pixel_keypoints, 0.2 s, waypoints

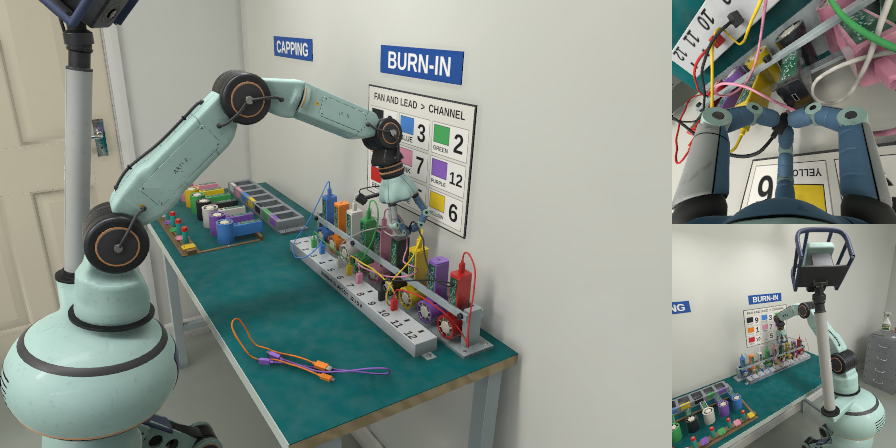R 180 22 1321, 29 93 24, 54 -37 75, 11, tips 0 -14 132, 12 6 130, -9 8 133. Base. Camera 683, -1 -93 -37

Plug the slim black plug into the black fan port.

R559447502570517505573511499t500504498i500500500m503496498 B500500500
